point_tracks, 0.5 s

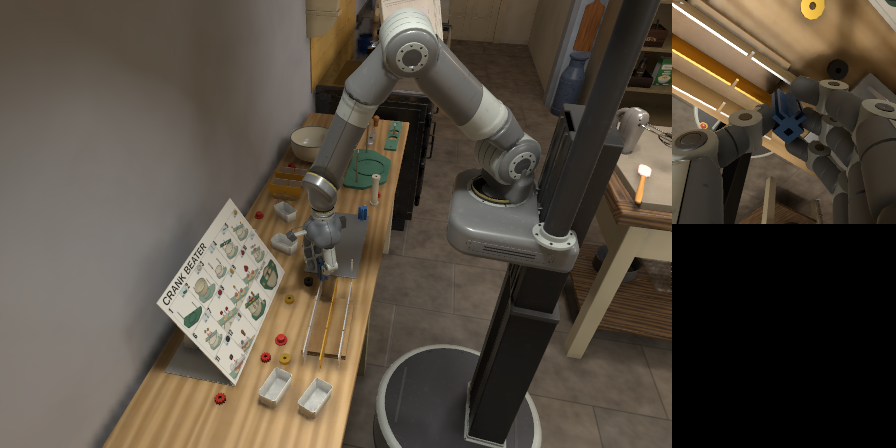R -35 117 1325, -1 80 61, -39 -56 73, 19, tips 0 -19 175, 30 14 176, 0 23 179, -30 13 176. Base. Camera 1036, 1 -79 -61
0: (322.2, 231.0, 1.253)
1: (325.2, 268.8, 1.311)
2: (320.0, 260.2, 1.340)
3: (0.000, -0.019, 0.175)
4: (0.030, 0.014, 0.176)
5: (0.000, 0.023, 0.179)
6: (-0.030, 0.013, 0.176)
base: (0.000, 0.000, 0.000)

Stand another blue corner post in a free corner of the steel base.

0: (343.1, 219.1, 1.296)
1: (340.6, 254.6, 1.360)
2: (343.8, 249.6, 1.378)
3: (0.000, -0.016, 0.174)
4: (0.030, 0.015, 0.176)
5: (0.000, 0.013, 0.176)
6: (-0.030, 0.014, 0.177)
